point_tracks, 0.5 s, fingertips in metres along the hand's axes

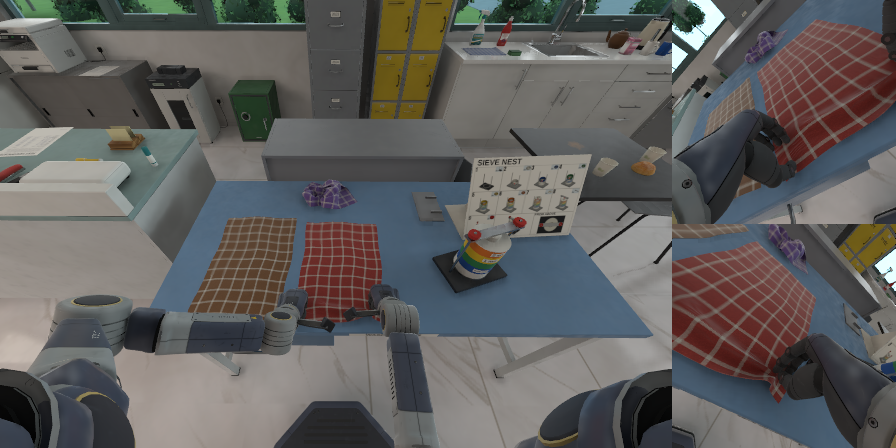R 119 257 744, 0 67 74, 1 -74 67, 0, tips 15 49 120, 25 53 124, 4 57 125, -12 51 122, -28 53 109. L -101 266 735, 1 64 77, -2 77 -64, 31, tips 15 -26 123, 21 -69 125, 4 -74 125, -13 -69 121, -28 -72 109. Base. Head 0 48. Camera 1540, 0 -67 -74
0: (379.7, 289.1, 0.655)
1: (374.5, 311.0, 0.737)
2: (373.9, 304.6, 0.750)
3 thumb: (0.015, 0.049, 0.120)
4 index: (0.025, 0.053, 0.124)
5 middle: (0.004, 0.057, 0.125)
6 ring: (-0.012, 0.051, 0.122)
7 little: (-0.028, 0.053, 0.109)
10: (296.1, 295.4, 0.643)
11: (300.4, 320.3, 0.719)
12: (302.1, 303.4, 0.751)
13 thumb: (0.015, -0.026, 0.123)
14 index: (0.021, -0.069, 0.125)
15 middle: (0.004, -0.074, 0.125)
16 ring: (-0.013, -0.069, 0.121)
17 little: (-0.028, -0.072, 0.109)
base: (0.000, 0.000, 0.000)
head: (0.001, 0.839)

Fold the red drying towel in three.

0: (379.6, 289.2, 0.655)
1: (374.5, 311.0, 0.738)
2: (373.9, 304.6, 0.751)
3 thumb: (0.020, 0.072, 0.106)
4 index: (0.020, 0.037, 0.116)
5 middle: (0.005, 0.047, 0.120)
7 little: (-0.028, 0.054, 0.109)
10: (295.9, 295.8, 0.644)
11: (300.7, 315.6, 0.730)
12: (301.4, 308.2, 0.744)
13 thumb: (0.017, -0.046, 0.119)
14 index: (0.020, -0.057, 0.123)
15 middle: (0.004, -0.066, 0.124)
16 ring: (-0.013, -0.065, 0.121)
17 little: (-0.028, -0.067, 0.109)
